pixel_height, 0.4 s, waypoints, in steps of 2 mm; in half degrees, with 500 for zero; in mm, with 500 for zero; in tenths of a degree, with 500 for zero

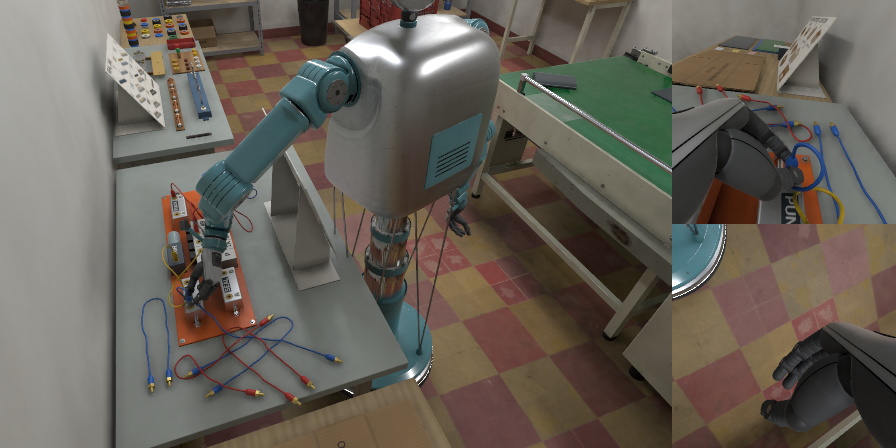R 522 1192 1289, 60 70 -39, -37 67 64, 25, tips 15 27 124, 21 67 125, 4 67 126. L -360 920 732, -59 66 -47, -62 1 78, 0, tips 16 -36 123, 16 -57 125, 7 -45 63. Base. Camera 1795, 1 67 75, 100 -2 0

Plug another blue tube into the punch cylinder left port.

R463232302500499500501t500500500i500500500m500500499 L190300433501500501499t504466482i507533481m500500500 B500500500
